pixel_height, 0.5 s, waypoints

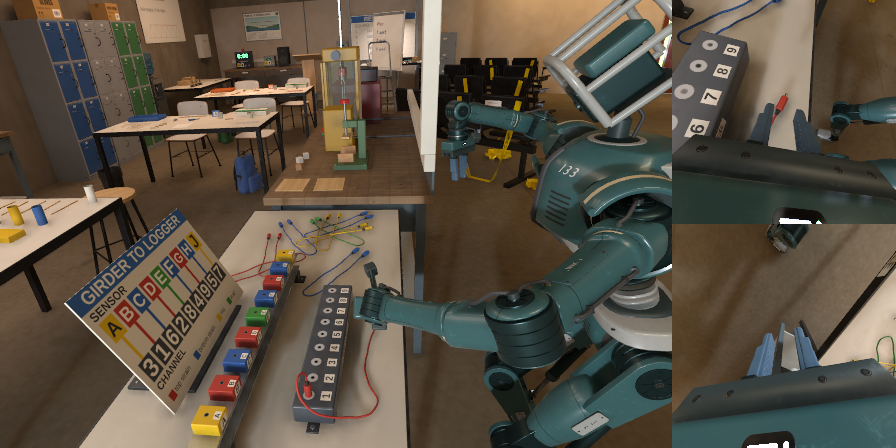R 380 454 1294, 7 99 -8, -82 1 -57, 29. L 70 615 806, 10 64 76, 99 0 -13, 29. Base. Camera 672, -3 42 91, 100 6 0

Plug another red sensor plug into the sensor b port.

R458174219 L380315012500498500500
